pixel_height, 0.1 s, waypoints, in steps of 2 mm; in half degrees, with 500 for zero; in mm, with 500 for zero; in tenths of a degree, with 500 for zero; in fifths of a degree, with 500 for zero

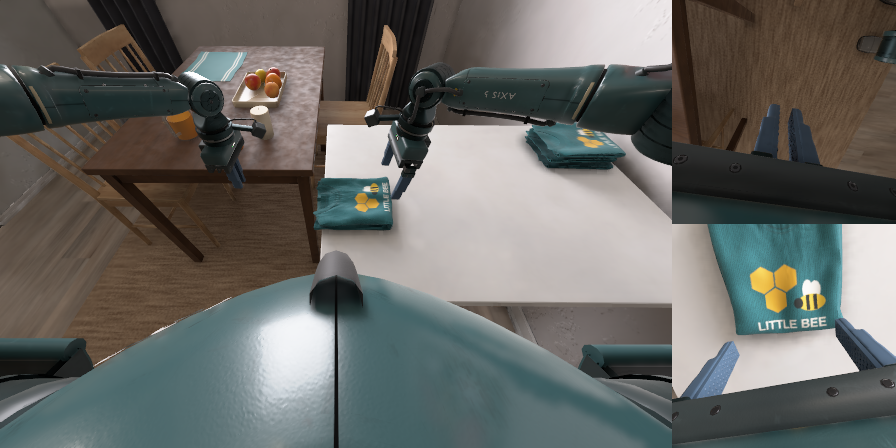R 135 392 424, -14 99 -1, -7 0 100, 108. L -246 412 430, -1 100 0, -5 0 -100, 12. Base. Head 0 54. Camera 1284, 0 81 58, 100 0 0

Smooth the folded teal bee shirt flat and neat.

R392176445499505501500 L238180436498500500500 B500500500 E500498
